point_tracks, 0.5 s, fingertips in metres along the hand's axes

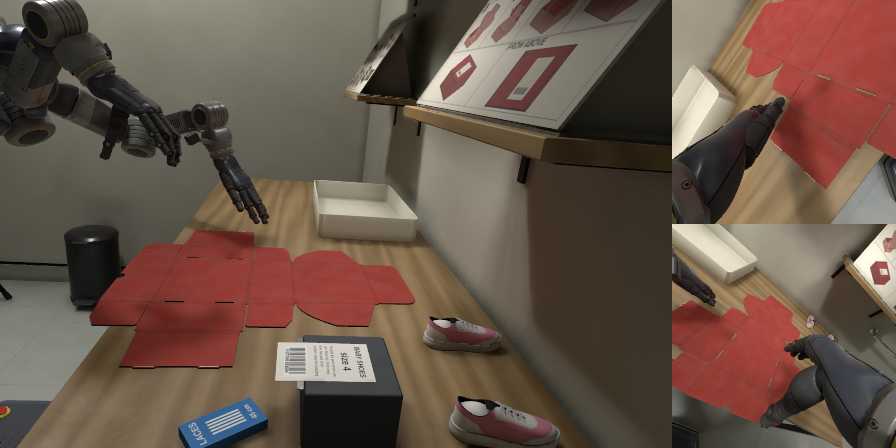R -347 -122 782, -9 95 30, 99 6 11, 96, tips 15 -12 123, 21 106 124, 4 106 125, -13 107 122, -28 104 102. L -282 -33 1119, -35 86 36, -89 -43 15, 28, tips 55 -104 75, 26 -140 101, 4 -153 102, -18 -145 98, -39 -120 88. Base. Camera 1193, 9 -95 -30
0: (136.2, 83.8, 0.746)
1: (105.1, 152.0, 0.776)
2: (173.1, 156.9, 0.788)
3 thumb: (0.015, -0.012, 0.123)
4 index: (0.021, 0.106, 0.124)
5 middle: (0.004, 0.106, 0.125)
6 ring: (-0.013, 0.107, 0.122)
7 little: (-0.028, 0.104, 0.102)
10: (236.5, 166.9, 1.075)
11: (215.6, 205.9, 1.122)
12: (231.7, 213.9, 1.115)
13 thumb: (0.055, -0.104, 0.075)
14 index: (0.026, -0.140, 0.101)
15 middle: (0.004, -0.153, 0.102)
16 ring: (-0.018, -0.145, 0.098)
17 little: (-0.039, -0.120, 0.088)
base: (0.000, 0.000, 0.000)

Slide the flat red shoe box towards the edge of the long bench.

0: (136.1, 83.7, 0.747)
1: (105.0, 151.9, 0.776)
2: (172.9, 156.8, 0.788)
10: (237.6, 172.4, 1.072)
11: (216.4, 210.9, 1.120)
12: (232.3, 219.2, 1.112)
13 thumb: (0.056, -0.104, 0.074)
14 index: (0.027, -0.143, 0.097)
15 middle: (0.004, -0.152, 0.102)
17 little: (-0.040, -0.122, 0.085)
